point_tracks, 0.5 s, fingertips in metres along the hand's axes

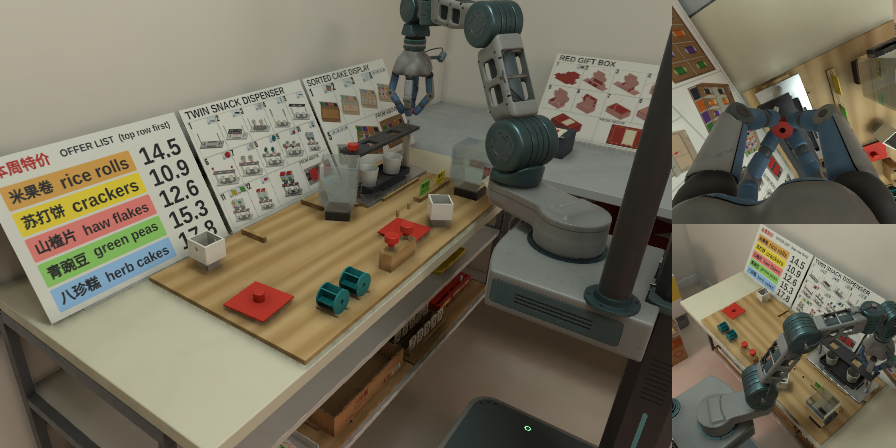R 205 -321 1535, -2 89 45, -28 43 -86, 19, tips 0 -20 156, 18 0 157, 0 18 157, -20 0 157. Base. Camera 607, 2 -89 -45
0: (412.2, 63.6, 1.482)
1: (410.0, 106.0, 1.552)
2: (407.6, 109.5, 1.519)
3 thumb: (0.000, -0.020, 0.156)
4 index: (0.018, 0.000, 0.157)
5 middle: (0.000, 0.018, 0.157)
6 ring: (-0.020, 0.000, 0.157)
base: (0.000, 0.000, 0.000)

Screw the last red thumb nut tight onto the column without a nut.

0: (412.8, 66.8, 1.499)
1: (410.0, 109.1, 1.564)
2: (408.5, 111.3, 1.544)
3 thumb: (0.000, 0.001, 0.144)
4 index: (-0.016, 0.002, 0.133)
5 middle: (0.001, -0.017, 0.132)
6 ring: (0.014, 0.002, 0.134)
